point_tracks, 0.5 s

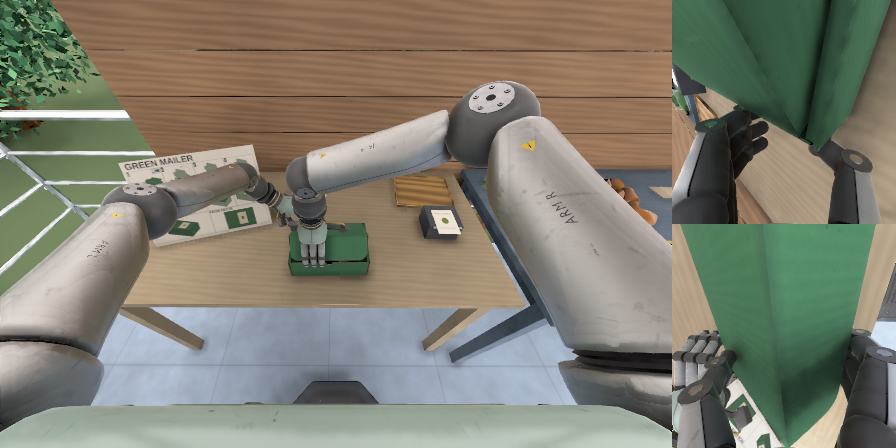R -66 60 688, -3 48 88, 2 88 -48, 113, tips 0 -66 145, 23 65 146, 0 65 146, -23 64 146. L -102 -5 842, 66 49 57, -75 44 49, 36, tips 0 28 144, 23 -26 147, 0 -26 146, -23 -26 146. Base. Head 0 49. Camera 1461, 0 -66 -75
0: (311.3, 224.1, 0.583)
1: (314.1, 223.4, 0.720)
2: (313.1, 263.4, 0.657)
3: (0.000, -0.066, 0.145)
4: (0.023, 0.065, 0.146)
5: (0.000, 0.065, 0.146)
6: (-0.023, 0.064, 0.146)
10: (282.6, 204.7, 0.773)
11: (302.9, 225.0, 0.856)
12: (313.2, 218.4, 0.828)
13: (0.000, 0.028, 0.144)
14: (0.023, -0.026, 0.147)
15: (0.000, -0.026, 0.146)
16: (-0.023, -0.026, 0.146)
base: (0.000, 0.000, 0.000)
head: (-0.001, 0.851)

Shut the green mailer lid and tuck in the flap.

0: (311.5, 223.6, 0.584)
1: (313.9, 210.8, 0.713)
2: (314.0, 250.7, 0.691)
3: (0.000, -0.064, 0.145)
4: (0.023, 0.060, 0.147)
5: (0.000, 0.060, 0.148)
6: (-0.023, 0.061, 0.147)
10: (282.7, 205.2, 0.773)
11: (303.0, 225.4, 0.855)
12: (313.3, 219.0, 0.828)
15: (0.000, -0.025, 0.146)
head: (-0.002, 0.852)
